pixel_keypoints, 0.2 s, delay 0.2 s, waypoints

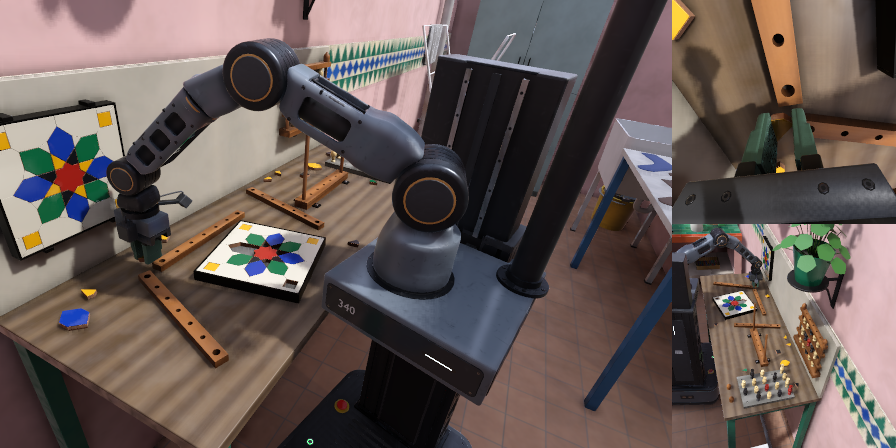R -407 63 839, -11 86 50, 90 30 -32, 19. Base. Camera 561, 10 -86 -50

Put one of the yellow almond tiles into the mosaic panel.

R333462516337532512342537517 B500500500
